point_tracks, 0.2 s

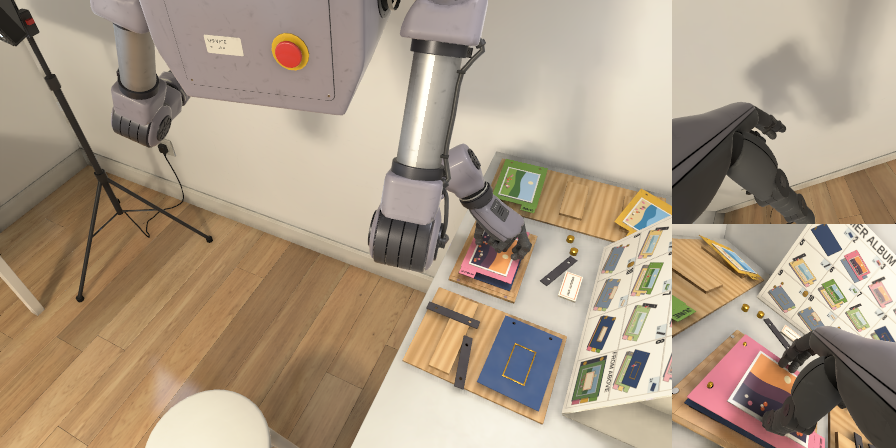R 346 46 1077, 7 68 73, 88 31 -37, 61, tips 14 8 124, 24 83 125, 5 86 125, -12 43 56, -28 40 51. L -290 -391 1389, 5 68 73, -28 71 -65, 96, tips 15 12 123, 26 -105 124, 5 -106 125, -16 -106 122, -40 -102 103. Base. Camera 1619, -5 -69 -73
0: (507.0, 204.7, 0.990)
1: (478.1, 238.5, 1.092)
2: (516.0, 250.8, 1.062)
3: (0.014, 0.008, 0.124)
4: (0.024, 0.083, 0.125)
5: (0.005, 0.086, 0.125)
6: (-0.012, 0.043, 0.056)
7: (-0.028, 0.040, 0.051)
10: (220.3, 39.8, 1.302)
11: (220.8, 92.5, 1.352)
12: (238.3, 70.3, 1.427)
13: (0.015, 0.012, 0.123)
14: (0.026, -0.105, 0.124)
15: (0.005, -0.106, 0.125)
16: (-0.016, -0.106, 0.122)
17: (-0.040, -0.102, 0.103)
base: (0.000, 0.000, 0.000)

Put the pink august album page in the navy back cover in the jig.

0: (507.7, 205.0, 0.991)
1: (482.1, 239.8, 1.090)
2: (513.1, 249.8, 1.066)
3: (0.016, 0.022, 0.123)
4: (0.023, 0.076, 0.125)
5: (0.005, 0.079, 0.125)
7: (-0.027, 0.040, 0.051)
10: (220.3, 39.8, 1.302)
11: (220.9, 92.5, 1.352)
12: (238.4, 70.3, 1.427)
